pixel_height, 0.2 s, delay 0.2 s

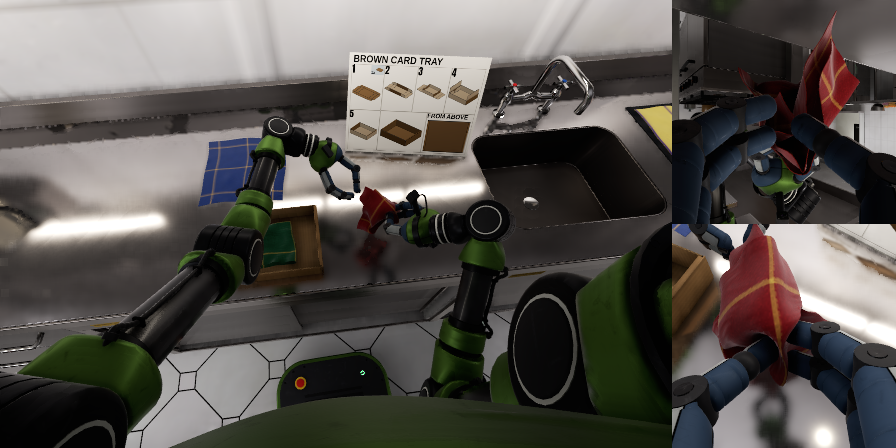R 142 631 374, -33 67 67, 82 -14 55, 1, tips 0 -11 145, 12 7 146, -12 6 146. L 42 655 458, 61 46 -64, 75 -8 66, 9, tips 0 13 144, 12 -13 145, -12 -12 146. Base. Camera 813, 0 88 48, 100 0 0

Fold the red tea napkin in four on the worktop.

R394213182500500500499t500510496i500494497m500493497 L353193153500500500503t500502502i500499502m500497501 B500500500
